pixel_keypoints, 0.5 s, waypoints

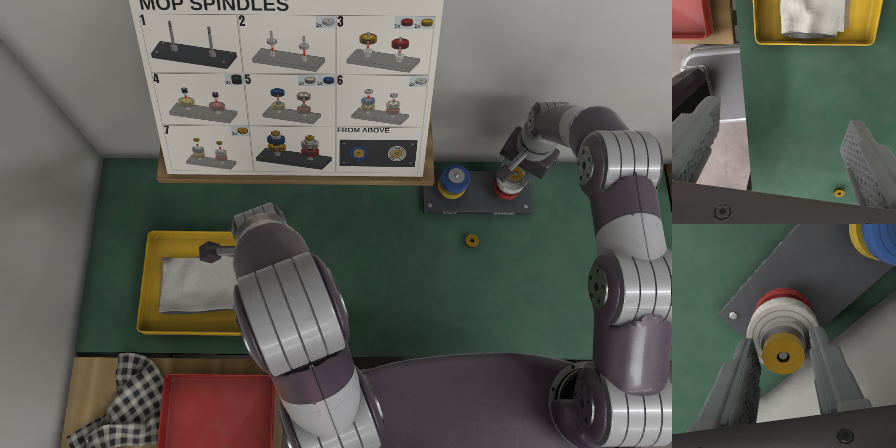R 375 -107 1270, 1 33 95, -81 -55 20, 39. L -95 85 1005, 1 33 94, 19 -93 32, 93. Base. Camera 1287, -1 -32 -95

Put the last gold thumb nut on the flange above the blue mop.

R695384500690415507665430493 L434544500 B500500500
